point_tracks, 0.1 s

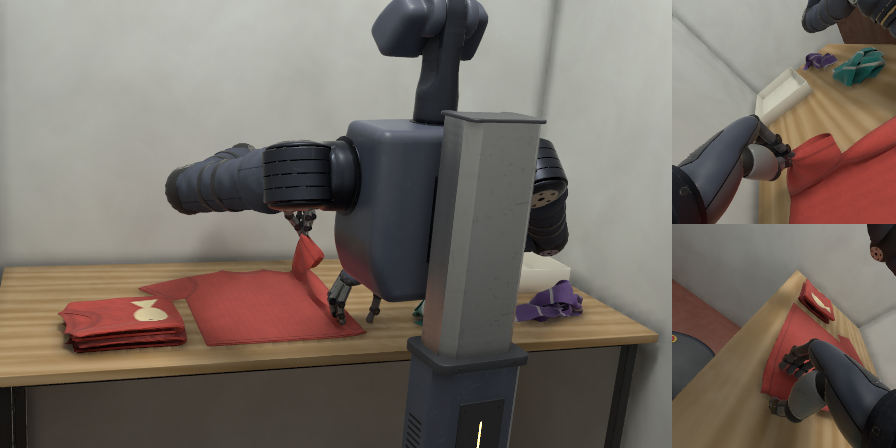R 41 189 1634, -12 97 23, -94 -4 -33, 45, tips 14 17 124, 22 77 126, 3 77 126, -12 77 122, -28 79 109. L -77 17 1877, 15 94 31, -94 23 -26, 0, tips 13 -44 123, 22 -49 125, 4 -50 127, -12 -47 122, -27 -49 109. Base. Camera 610, 7 -97 -24
0: (362.6, 259.7, 1.607)
1: (369.9, 316.3, 1.645)
2: (339.9, 316.3, 1.624)
3: (0.014, 0.017, 0.124)
4: (0.022, 0.077, 0.126)
5: (0.003, 0.077, 0.126)
6: (-0.012, 0.077, 0.122)
7: (-0.028, 0.079, 0.109)
10: (293.5, 181.2, 1.839)
11: (297.9, 231.4, 1.875)
12: (306.0, 229.4, 1.880)
13: (0.013, -0.044, 0.123)
14: (0.022, -0.049, 0.125)
15: (0.004, -0.050, 0.127)
16: (-0.012, -0.047, 0.122)
17: (-0.027, -0.049, 0.109)
base: (0.000, 0.000, 0.000)

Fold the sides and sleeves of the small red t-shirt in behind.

0: (362.9, 264.2, 1.609)
1: (370.0, 320.6, 1.647)
2: (340.3, 320.6, 1.625)
3: (0.015, 0.017, 0.124)
4: (0.021, 0.076, 0.125)
5: (0.003, 0.076, 0.126)
10: (293.4, 181.2, 1.839)
11: (297.8, 231.4, 1.874)
12: (306.0, 229.3, 1.880)
13: (0.022, -0.084, 0.097)
14: (0.018, -0.023, 0.111)
15: (0.005, -0.035, 0.117)
17: (-0.028, -0.049, 0.109)
